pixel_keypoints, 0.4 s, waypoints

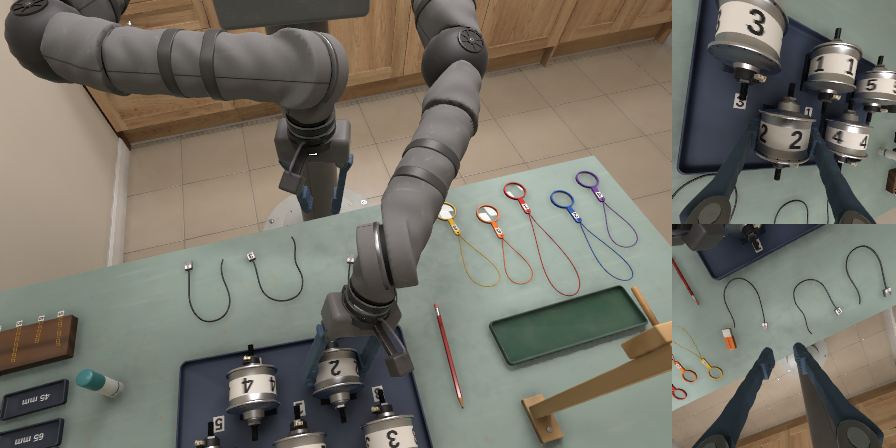R -25 -37 656, 4 56 83, -100 -4 8, 31. L -2 231 617, -26 78 57, -93 -4 -36, 67. Camera 685, -4 -55 -83

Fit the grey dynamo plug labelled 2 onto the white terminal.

R492422529510492525481489526 L520647502474722504520715499
